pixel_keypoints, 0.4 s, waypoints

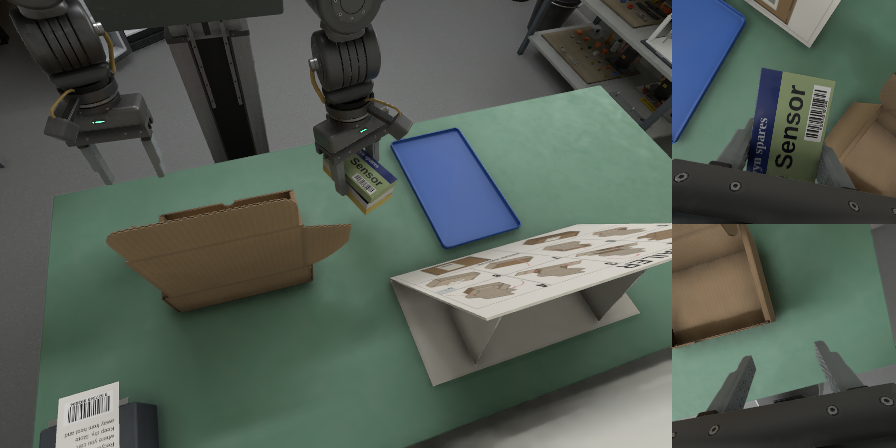R -330 -85 585, 1 68 73, -97 17 -15, 70. L 35 -79 613, 11 65 76, -79 52 -33, 58. Base. Camera 629, 4 -49 -87

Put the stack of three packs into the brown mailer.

R262320500 L411351482404451491447438469 B500500500
